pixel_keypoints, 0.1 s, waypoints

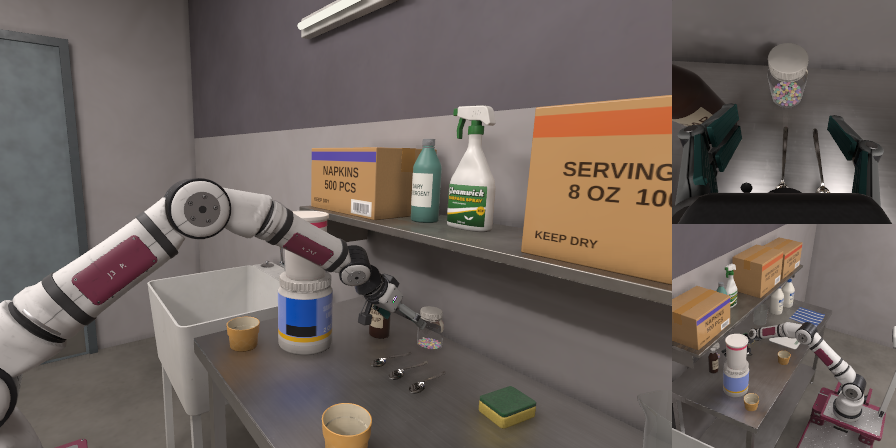R 174 237 986, 55 60 58, 63 15 -76, 98. Camera 1408, 2 -98 -17

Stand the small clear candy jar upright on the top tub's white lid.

R548604511555626510589650509
